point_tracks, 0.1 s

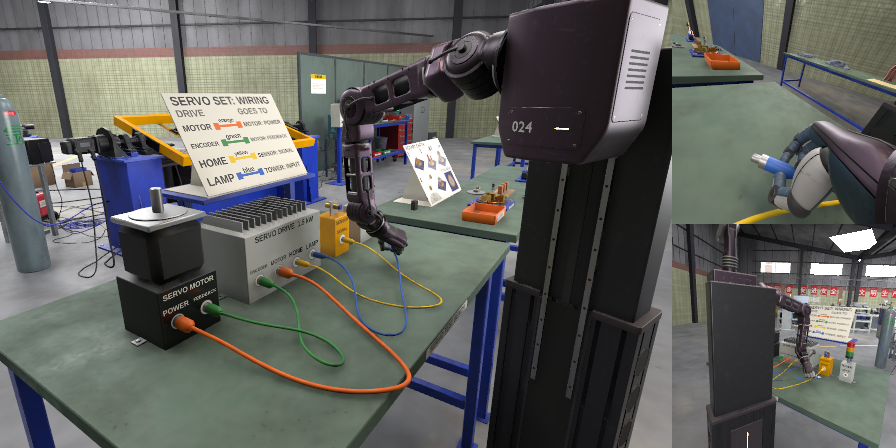R 167 79 1211, 2 70 72, 100 0 -2, 4, tips 14 25 91, 16 48 93, 5 37 56, -8 34 49, -18 34 45. Base. Camera 471, -1 -96 -29
0: (395.6, 221.2, 1.125)
1: (387.9, 249.9, 1.212)
2: (396.2, 249.9, 1.211)
3: (0.014, 0.025, 0.091)
4: (0.016, 0.048, 0.093)
5: (0.005, 0.037, 0.056)
6: (-0.008, 0.034, 0.049)
7: (-0.018, 0.034, 0.045)
base: (0.000, 0.000, 0.000)

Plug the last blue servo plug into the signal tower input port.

0: (395.6, 218.6, 1.124)
1: (388.6, 247.5, 1.210)
2: (395.5, 247.5, 1.209)
3: (0.016, 0.036, 0.085)
4: (0.018, 0.034, 0.085)
5: (0.005, 0.037, 0.054)
6: (-0.008, 0.034, 0.048)
